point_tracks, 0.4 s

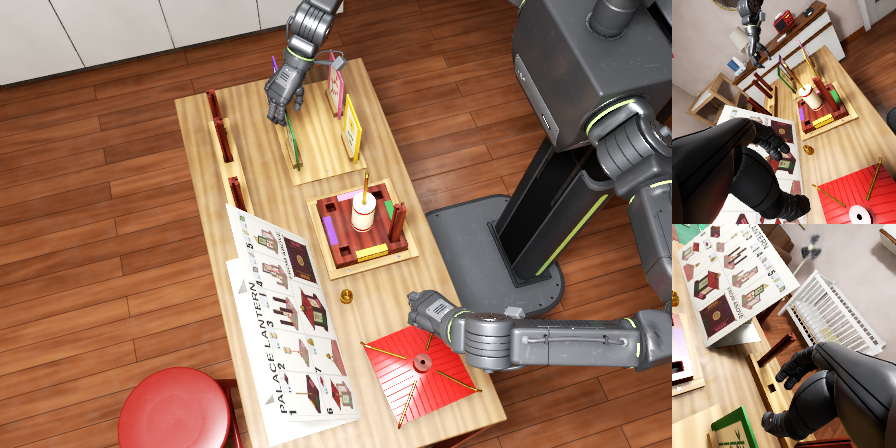R -100 -235 1292, 0 44 90, -67 67 -33, 35, tips 13 16 104, 20 63 105, 5 63 105, -8 34 56, -18 33 50. L 165 166 1048, -1 44 90, 61 71 -34, 49, tips 13 -8 104, 20 -71 106, 5 -70 105, -8 -34 56, -18 -33 50. Base. Camera 1296, 1 -44 -90
0: (283.8, 75.7, 1.185)
1: (297.0, 105.1, 1.301)
2: (279.3, 120.7, 1.283)
3: (0.013, 0.016, 0.104)
4: (0.020, 0.063, 0.105)
5: (0.005, 0.063, 0.105)
6: (-0.008, 0.034, 0.056)
7: (-0.018, 0.033, 0.050)
10: (442.0, 295.7, 0.941)
11: (443.8, 334.3, 1.037)
12: (417.0, 303.6, 1.060)
13: (0.013, -0.008, 0.104)
14: (0.020, -0.071, 0.106)
15: (0.005, -0.070, 0.105)
16: (-0.008, -0.034, 0.056)
17: (-0.018, -0.033, 0.050)
base: (0.000, 0.000, 0.000)

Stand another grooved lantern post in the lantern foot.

0: (236.8, 60.3, 1.217)
1: (255.7, 92.9, 1.330)
2: (232.9, 102.4, 1.319)
3: (0.013, 0.015, 0.104)
7: (-0.018, 0.033, 0.049)
10: (442.1, 295.8, 0.941)
11: (443.9, 334.4, 1.036)
12: (417.1, 303.6, 1.060)
15: (0.005, -0.069, 0.105)
17: (-0.017, -0.033, 0.051)
